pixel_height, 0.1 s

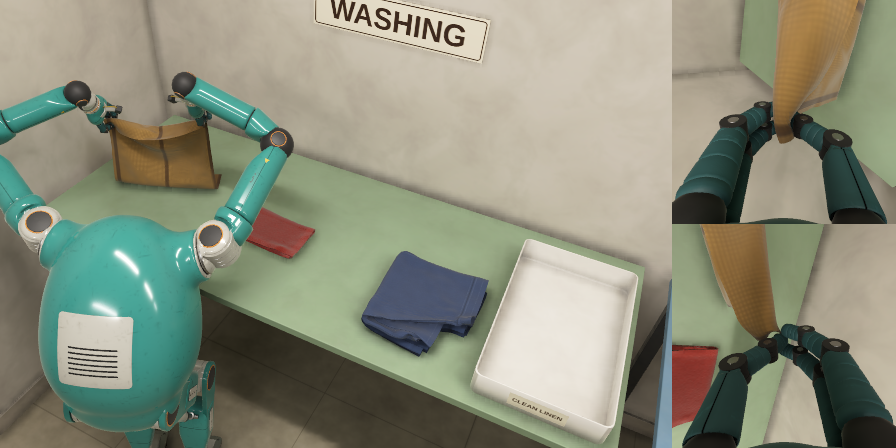R -376 986 1628, 5 78 62, 6 -62 78, 0, tips 0 -4 145, 12 5 147, -12 0 147. L -690 1039 1660, 6 78 62, -7 62 -78, 0, tips 0 8 146, 12 -5 147, -12 -4 148. Base. Camera 1297, 2 66 75, 100 -3 0

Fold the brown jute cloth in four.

R203126287488500501500t500515492i500487494m500489494 L109131235488500501500t500482490i500513494m500515493 B500500500
